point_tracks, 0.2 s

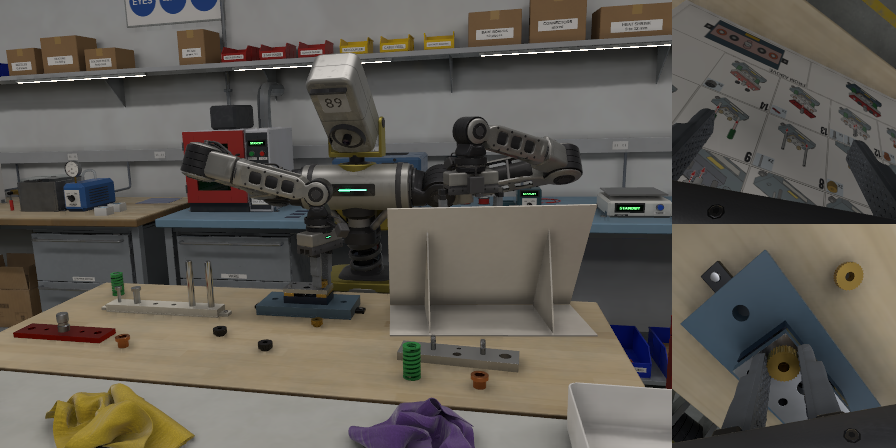R -33 132 1363, 4 98 19, -62 17 -76, 24. L 301 3 1297, 4 98 19, 99 -6 9, 110. Base. Camera 467, -4 -98 -19
0: (318.8, 229.3, 1.340)
1: (326.9, 277.1, 1.380)
2: (314.7, 281.7, 1.346)
10: (469.6, 170.6, 1.275)
11: (497.6, 222.5, 1.303)
12: (441.0, 225.9, 1.292)
base: (0.000, 0.000, 0.000)

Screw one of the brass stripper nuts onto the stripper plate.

0: (319.1, 230.2, 1.340)
1: (325.1, 279.7, 1.366)
2: (317.2, 280.9, 1.359)
10: (469.7, 170.7, 1.274)
11: (497.7, 222.6, 1.303)
12: (441.1, 226.0, 1.291)
